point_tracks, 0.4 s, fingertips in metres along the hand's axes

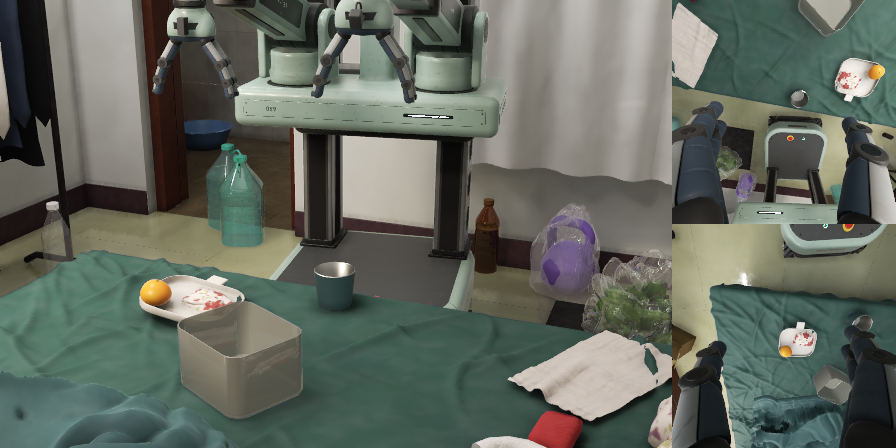R -264 -254 1586, 0 94 33, 97 8 -23, 126, tips 0 -75 146, 12 74 147, -12 74 147. L 43 -209 1331, 0 94 33, -97 -8 23, 126, tips 0 75 145, 12 -74 147, -12 -74 147. Camera 647, 0 -94 -33
0: (189.8, 21.3, 1.547)
1: (157.6, 85.5, 1.603)
2: (230.5, 88.6, 1.569)
3 thumb: (0.000, -0.075, 0.146)
4 index: (0.012, 0.074, 0.147)
5 middle: (-0.012, 0.074, 0.147)
10: (363.2, 10.7, 1.292)
11: (317.7, 87.5, 1.348)
12: (408.8, 91.3, 1.314)
13 thumb: (0.000, 0.075, 0.145)
14 index: (0.012, -0.074, 0.147)
15 middle: (-0.012, -0.074, 0.147)

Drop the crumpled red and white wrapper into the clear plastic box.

0: (190.1, 28.8, 1.551)
1: (158.0, 92.6, 1.607)
2: (230.6, 95.9, 1.573)
10: (362.9, 19.9, 1.296)
11: (317.6, 96.0, 1.353)
12: (408.4, 100.0, 1.319)
